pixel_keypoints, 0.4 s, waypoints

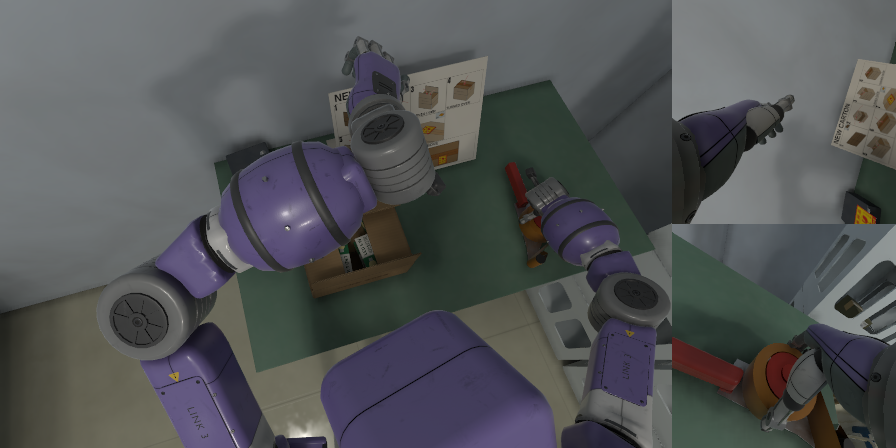R 577 -14 1018, 0 35 94, 100 -8 3, 96, tips 14 -15 121, 21 108 124, 4 102 125, -12 99 121. L 24 -180 544, -40 -11 91, -32 95 -2, 0, tips 65 -95 80, 23 -80 105, 5 -84 111, -14 -79 105. Base. Camera 987, 0 -35 -94

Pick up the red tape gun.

R737460481691490483730486483t502546502i499469506m500482500r500493501 L561288501t500499500i500500500m500500500 B500500500
